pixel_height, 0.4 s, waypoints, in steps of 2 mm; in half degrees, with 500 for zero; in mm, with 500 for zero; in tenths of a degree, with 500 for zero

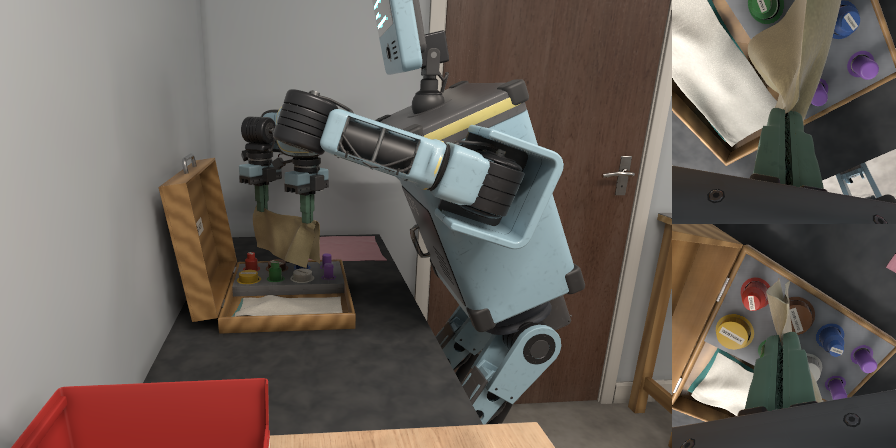R -202 322 1270, 0 100 1, 66 -1 75, 2. L -71 323 1158, 0 100 -1, 65 0 76, 2. Base. Camera 1332, 0 28 96, 100 0 0

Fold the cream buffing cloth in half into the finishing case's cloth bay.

R261206505500500500498 L306217505500500500498 B500511501
